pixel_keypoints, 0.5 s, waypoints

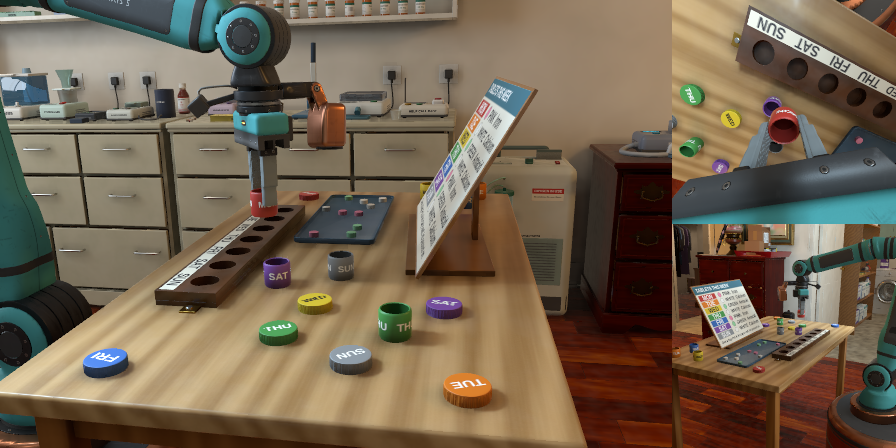R -106 -44 924, 3 97 26, -43 -22 87, 38. Camera 1091, -3 -96 -26

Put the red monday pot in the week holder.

R436324714444427718435420700
